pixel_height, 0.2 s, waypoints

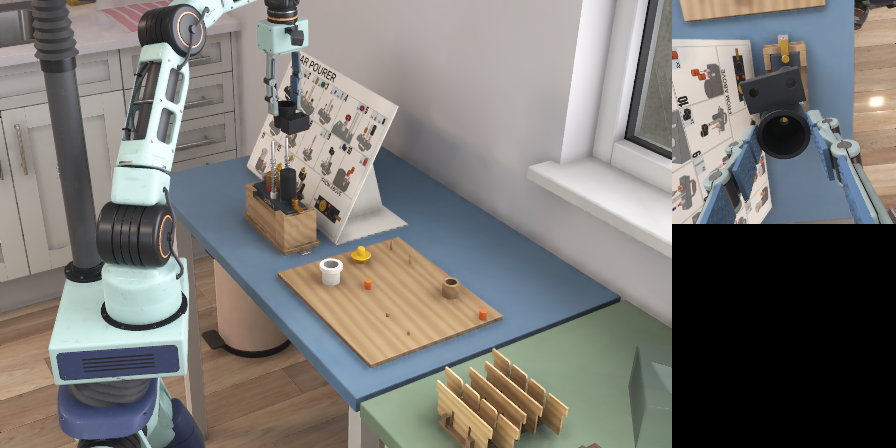R -109 682 1818, 0 100 0, -77 0 -64, 48. Base. Camera 1001, 0 48 88, 100 -1 0

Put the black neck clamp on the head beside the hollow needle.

R274093328501514501492
